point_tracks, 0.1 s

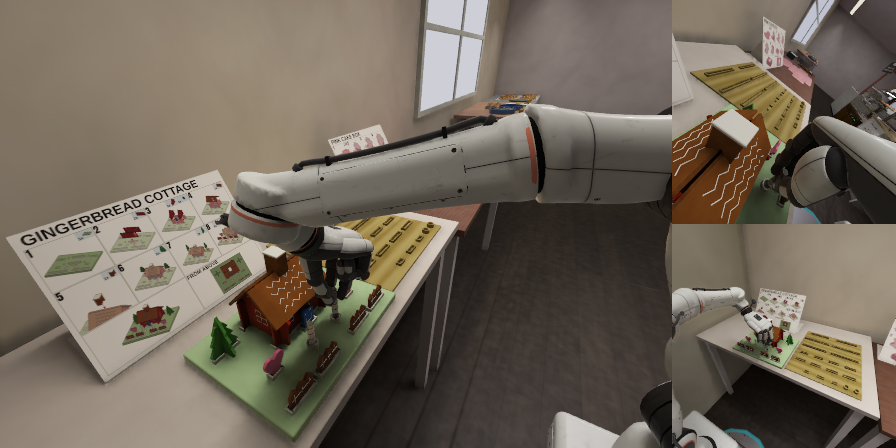R -7 137 604, 8 87 49, 54 -45 71, 1, tips 21 54 177, 34 74 178, 9 78 178, -15 61 80, -31 59 72. Base. Camera 482, -5 -89 -46
0: (325.6, 241.2, 0.545)
1: (328.7, 294.9, 0.596)
2: (334.3, 288.6, 0.611)
3: (0.021, 0.054, 0.177)
4: (0.034, 0.074, 0.178)
5: (0.009, 0.078, 0.178)
6: (-0.015, 0.061, 0.080)
7: (-0.031, 0.059, 0.072)
base: (0.000, 0.000, 0.000)

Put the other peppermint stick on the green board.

0: (325.9, 246.6, 0.548)
1: (328.8, 298.9, 0.601)
2: (334.2, 292.7, 0.615)
3: (0.023, 0.061, 0.175)
4: (0.032, 0.070, 0.176)
5: (0.009, 0.075, 0.177)
6: (-0.015, 0.061, 0.079)
7: (-0.030, 0.059, 0.072)
